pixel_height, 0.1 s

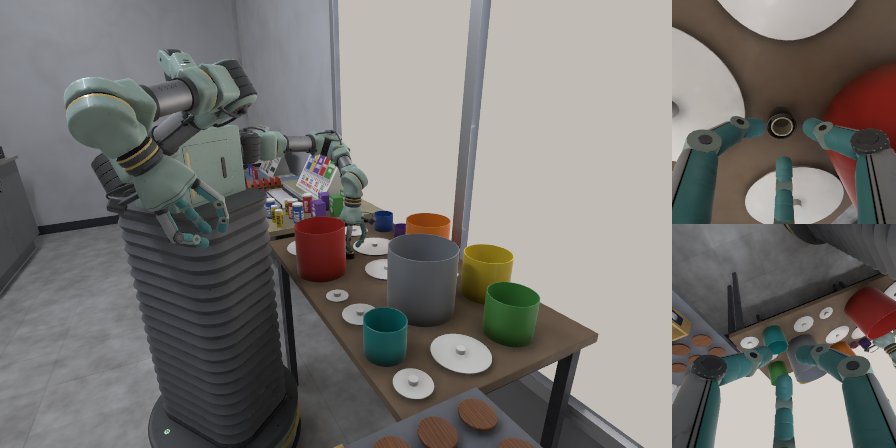R -232 225 598, 38 87 33, 31 -45 84, 28, tips 0 -22 146, 19 11 147, -19 11 147. L 34 534 1235, -8 100 -2, -17 -4 -98, 44, tips 0 30 146, 26 -15 147, -26 -15 147. Base. Camera 589, -1 34 94, 100 3 0

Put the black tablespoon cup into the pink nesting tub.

R208230364500500500501i500500500m500500500 L349243054499513511501t500500500i500500500m500500500 B500500500
